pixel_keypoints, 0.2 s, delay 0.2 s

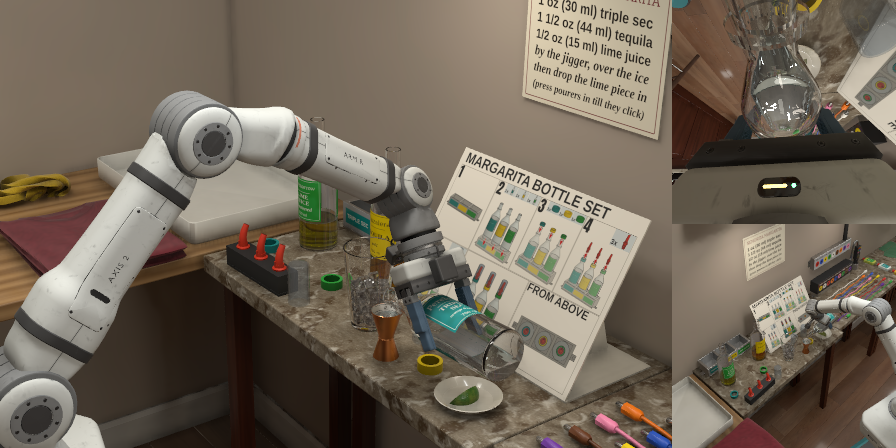R 171 164 1578, 31 95 -10, 83 -21 52, 77. Base. Camera 865, 0 -92 -38

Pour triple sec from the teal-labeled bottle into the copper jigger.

R587547500590674501635650498
